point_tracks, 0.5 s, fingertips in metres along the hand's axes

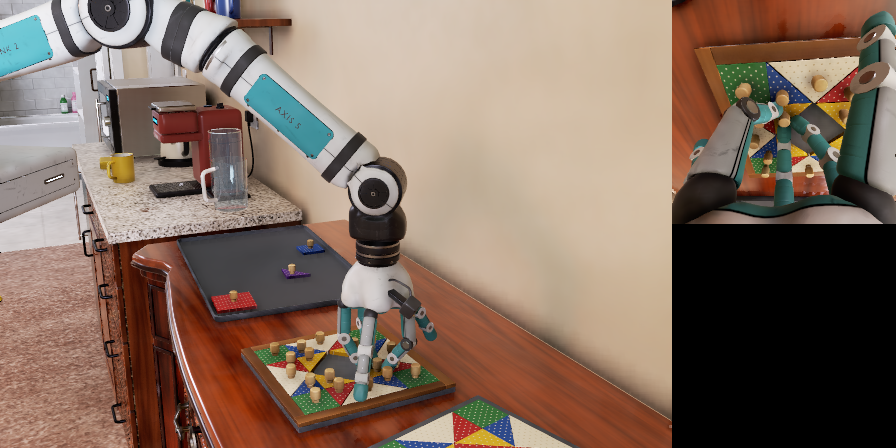R 58 192 1018, 1 96 28, -84 -14 52, 15, tips 0 -16 147, 104 -34 137, 9 12 147, -9 12 147, -104 -33 137. Camera 499, -1 -96 -28
0: (376.7, 279.4, 0.985)
1: (387.2, 362.2, 1.009)
2: (365.7, 356.4, 1.027)
3 thumb: (0.000, -0.016, 0.147)
4 index: (0.104, -0.034, 0.137)
5 middle: (0.009, 0.012, 0.147)
6 ring: (-0.009, 0.012, 0.147)
7 little: (-0.104, -0.033, 0.137)

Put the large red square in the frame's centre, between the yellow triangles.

0: (369.3, 250.9, 0.985)
1: (384.6, 335.8, 1.004)
2: (354.0, 327.7, 1.031)
3 thumb: (0.000, -0.023, 0.147)
4 index: (0.112, -0.036, 0.130)
5 middle: (0.014, 0.019, 0.147)
6 ring: (-0.013, 0.019, 0.147)
7 little: (-0.112, -0.036, 0.130)
